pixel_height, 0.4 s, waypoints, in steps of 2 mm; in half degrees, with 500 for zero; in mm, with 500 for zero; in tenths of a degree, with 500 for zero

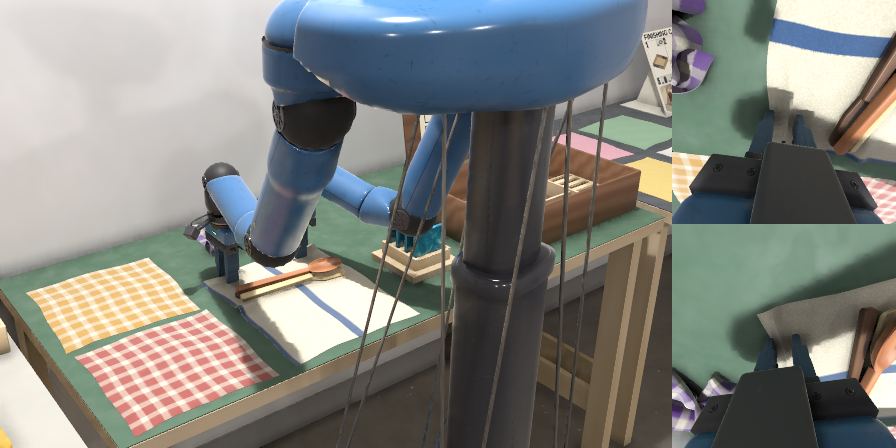R -101 865 1717, 0 100 0, 59 1 -81, 24. L -248 865 1603, 0 100 0, 59 1 -81, 29. Base. Camera 1678, 0 42 91, 100 1 0

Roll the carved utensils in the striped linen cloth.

R297251406499500500491 L228274406500500500488 B500500500
